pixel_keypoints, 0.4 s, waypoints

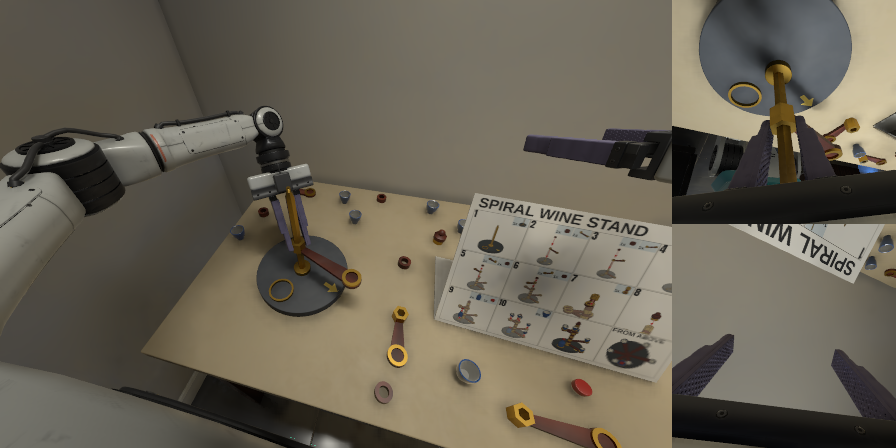R 370 -129 370, -14 -41 90, -99 11 -10, 128. L -87 42 551, 23 94 24, 91 -30 29, 30. Base. Head 14 46. Camera 560, 0 -70 -72

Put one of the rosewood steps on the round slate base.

R847389503 L452483591469549579461553595 B500500500
